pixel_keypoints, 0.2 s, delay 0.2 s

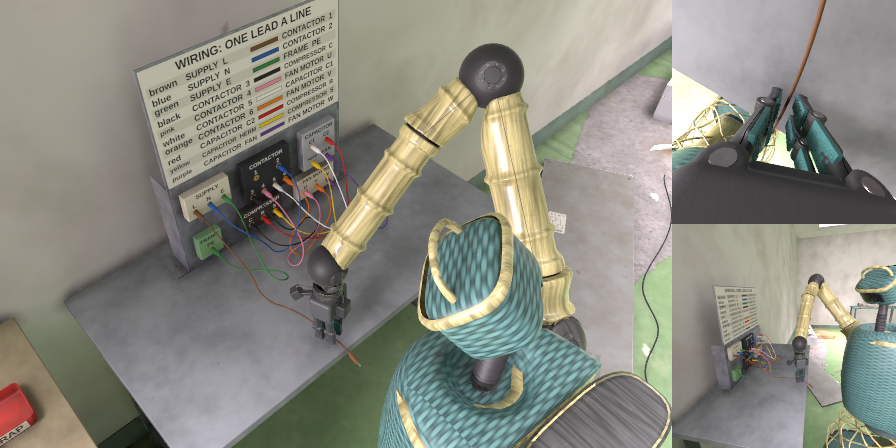R -17 247 1369, 0 70 71, 48 -63 62, 18. Base. Camera 1193, 0 -70 -72

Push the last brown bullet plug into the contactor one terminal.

R491613504488668504495650504 B500500500
